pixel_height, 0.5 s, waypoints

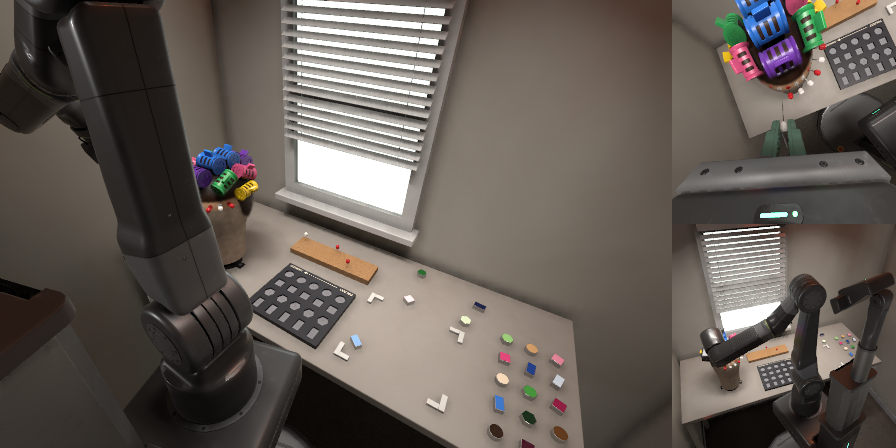R -406 329 643, 20 91 37, 68 15 -72, 10. Base. Camera 672, 4 56 83, 100 -6 0

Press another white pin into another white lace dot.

R157199260499510478490 B500500500
